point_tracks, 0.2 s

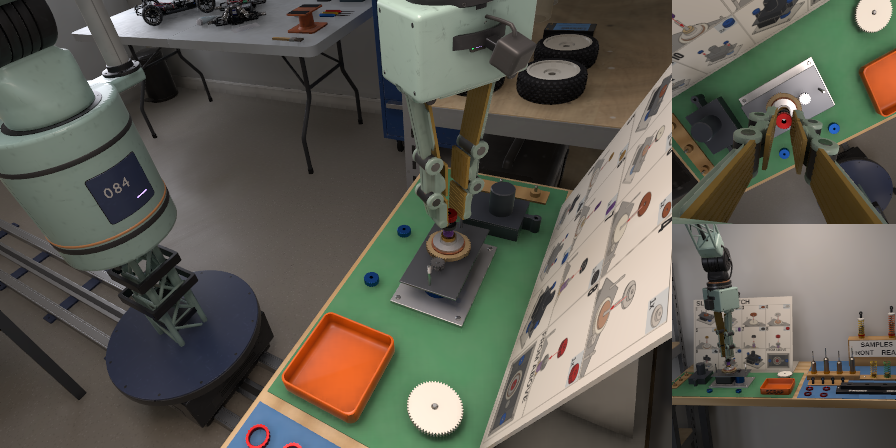R 140 -27 536, 15 75 65, -92 34 -18, 19. Camera 475, -15 -75 -65
0: (450.2, 112.8, 0.459)
1: (461.5, 195.8, 0.540)
2: (434.0, 206.2, 0.533)

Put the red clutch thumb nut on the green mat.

0: (450.1, 113.1, 0.459)
1: (454.9, 198.5, 0.538)
2: (440.9, 203.9, 0.534)
